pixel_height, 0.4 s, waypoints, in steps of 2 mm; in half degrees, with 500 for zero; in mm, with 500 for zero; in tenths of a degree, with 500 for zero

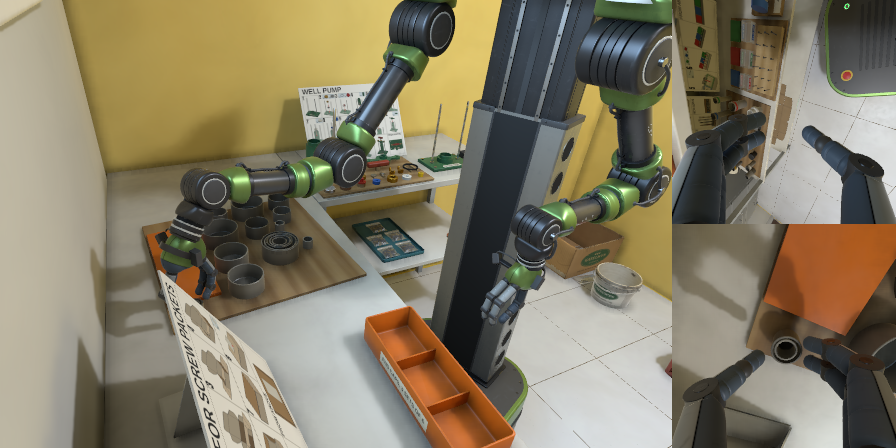R -276 593 691, 0 100 0, 56 0 83, 42, tips 0 -30 145, 12 29 146, -12 29 147. L 397 671 748, -39 89 -23, 77 46 45, 40, tips 0 29 145, 12 -28 147, -12 -28 147. Base. Camera 1450, 2 51 86, 100 -4 0

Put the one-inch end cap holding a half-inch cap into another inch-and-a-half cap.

R192302421500500500495t500504500i500496500m500496500 L496316389500500500499t500500500i500500500m500500500 B500500500
